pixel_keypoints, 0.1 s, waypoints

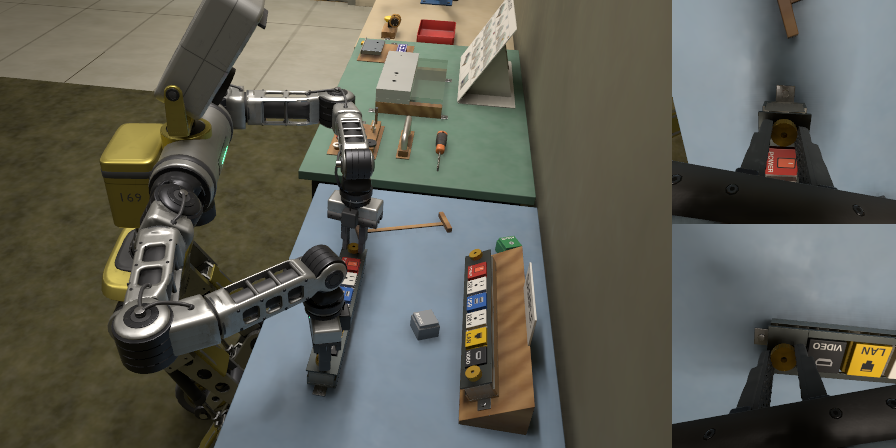R -23 240 1151, -1 81 59, -14 -58 80, 24. L 40 46 1419, -2 81 58, 94 22 -28, 26. Base. Camera 1747, 1 -81 -58

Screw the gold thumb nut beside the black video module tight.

R486624500487708503487686497 L519463500523533500510526500 B500500500
